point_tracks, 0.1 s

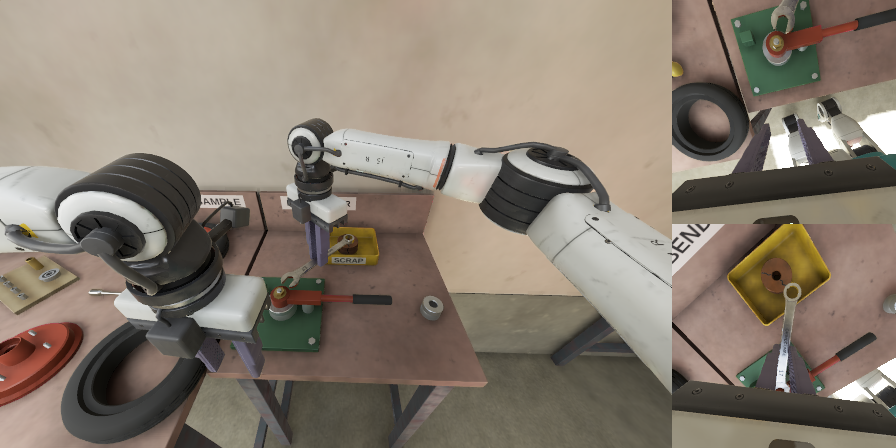R -40 75 515, 0 80 60, 69 43 -58, 17. L -141 194 315, -1 80 60, 99 7 -9, 50. Base. Camera 454, 0 -80 -60
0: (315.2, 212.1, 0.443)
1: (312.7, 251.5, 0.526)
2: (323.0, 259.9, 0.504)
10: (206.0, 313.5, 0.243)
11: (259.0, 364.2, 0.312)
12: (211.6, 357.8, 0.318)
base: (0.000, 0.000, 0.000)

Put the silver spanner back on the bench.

0: (327.8, 205.8, 0.442)
1: (325.5, 248.3, 0.518)
2: (331.8, 252.4, 0.508)
10: (206.3, 313.4, 0.243)
11: (259.1, 364.2, 0.312)
12: (211.5, 357.9, 0.318)
